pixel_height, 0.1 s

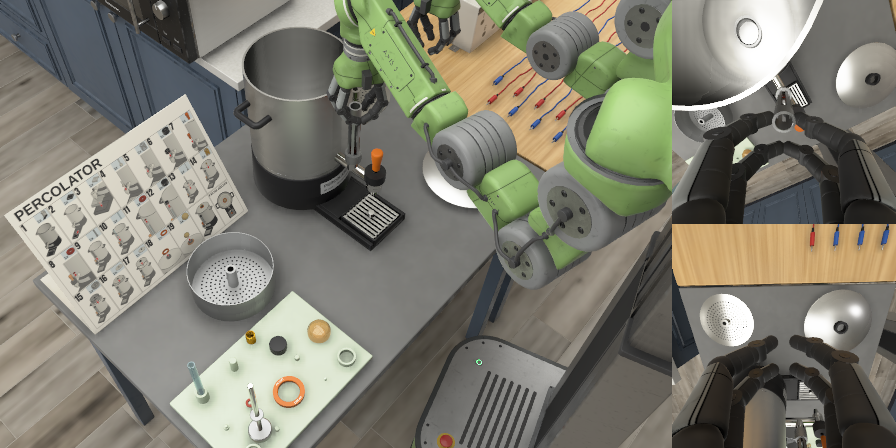R 217 986 1217, 0 100 0, 75 0 -67, 12, tips 19 -14 146, 18 14 147, -18 14 147, -18 -14 146. L 50 938 948, 1 100 0, 97 0 26, 19, tips 19 17 146, 18 -18 146, -18 -5 142, -18 5 142. Base. Camera 1256, 1 81 59, 100 -1 0

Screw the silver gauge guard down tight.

R431041270500500500500t500500500i500500500m500500500 L354113318500539500485t500492497i500512496m500507497r500493497 B500500500
